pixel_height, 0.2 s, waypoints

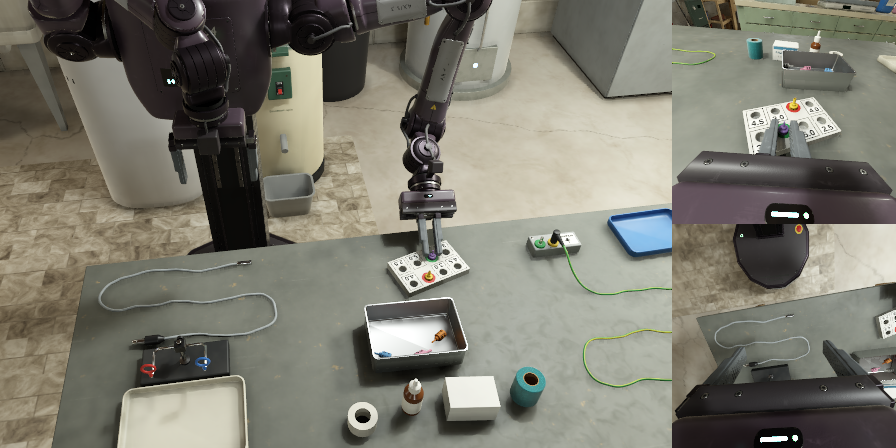R -202 671 784, 0 100 0, 100 0 7, 110. L 195 886 803, 6 43 -90, -100 0 -6, 15. Camera 917, 0 71 70, 100 0 0

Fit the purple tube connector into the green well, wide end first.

R217173246500500500500 L431248031500500501508
